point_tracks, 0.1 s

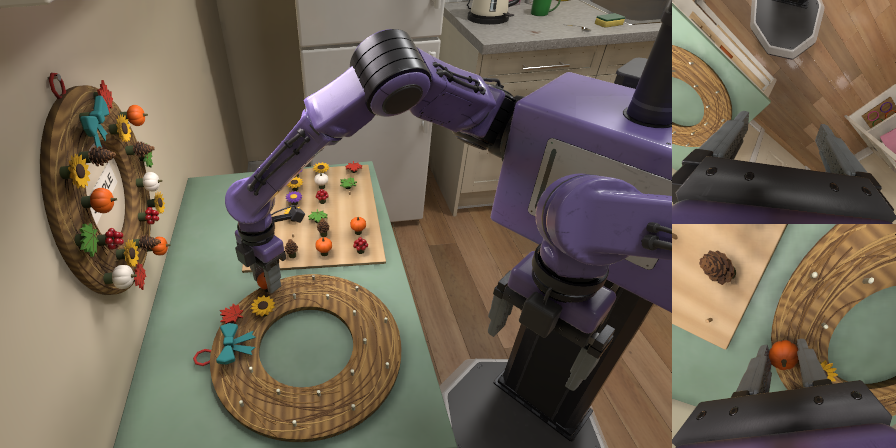R -144 115 939, 4 76 65, 71 44 -55, 38. L 246 153 555, 5 77 64, 67 45 -59, 94. Base. Camera 738, -5 -77 -64
0: (257.3, 235.4, 0.861)
1: (257.3, 271.4, 0.955)
2: (274.6, 285.3, 0.923)
10: (561.6, 280.8, 0.478)
11: (580.4, 377.5, 0.522)
12: (493.9, 320.5, 0.589)
base: (0.000, 0.000, 0.000)

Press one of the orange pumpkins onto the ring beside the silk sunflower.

0: (257.2, 235.1, 0.861)
1: (262.9, 275.5, 0.944)
2: (268.9, 280.4, 0.933)
10: (562.0, 280.8, 0.478)
11: (580.7, 377.5, 0.522)
12: (494.2, 320.5, 0.589)
